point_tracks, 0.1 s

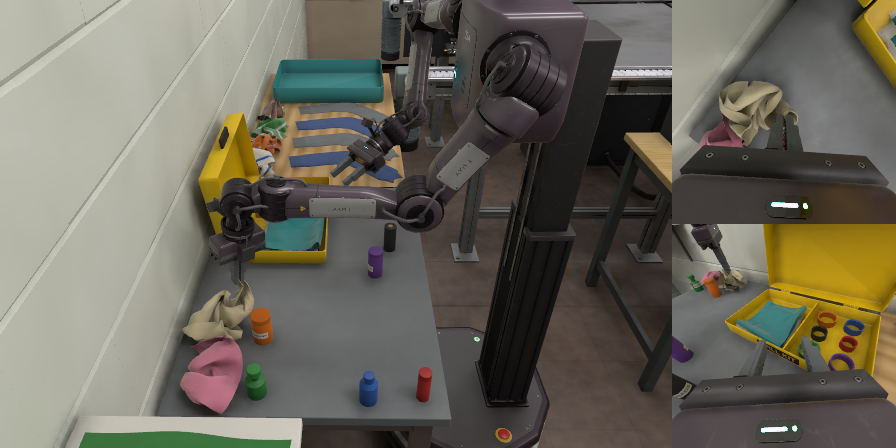R 14 -132 1518, -75 64 -15, -55 -48 68, 50. L -218 118 1193, -11 81 58, 77 -30 56, 2. Base. Camera 905, -2 -81 -59
0: (371.5, 149.5, 1.536)
1: (347.0, 181.4, 1.494)
2: (333.3, 171.0, 1.542)
10: (236.8, 233.0, 1.123)
11: (241.0, 274.4, 1.199)
12: (232.3, 277.9, 1.187)
base: (0.000, 0.000, 0.000)

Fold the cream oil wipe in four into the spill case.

0: (371.5, 149.6, 1.536)
1: (346.9, 181.4, 1.494)
2: (333.2, 171.0, 1.542)
10: (236.9, 222.9, 1.115)
11: (238.9, 265.1, 1.191)
12: (230.5, 268.0, 1.179)
